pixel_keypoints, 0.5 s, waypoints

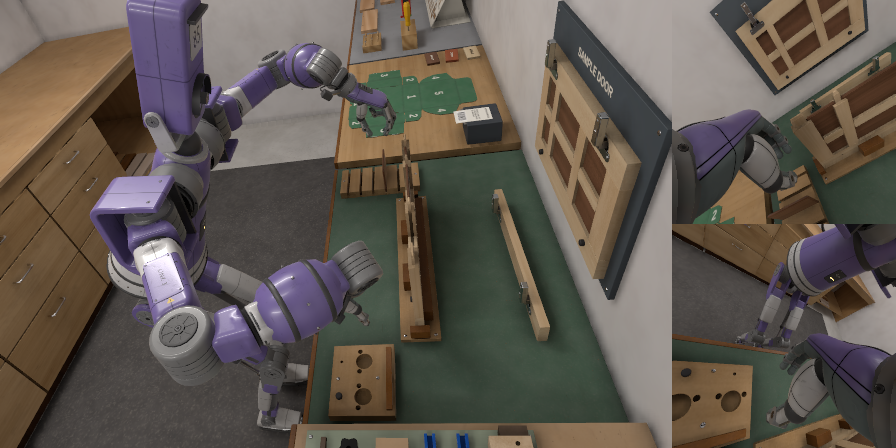R 30 190 940, 41 65 64, -73 -19 66, 61, tips 14 9 124, 24 84 125, 6 85 125, -10 40 66. L 113 -253 1220, 21 73 65, -98 13 17, 27, tips 15 -26 124, 24 -68 126, 7 -68 125, -10 -41 66. Base. Camera 908, -19 -72 -67

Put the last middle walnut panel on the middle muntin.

R489585500529644498498624502t500500500i500500500m500500500r500500500 L539339628536392622554389621t500501500i500501500m500500500r500500499
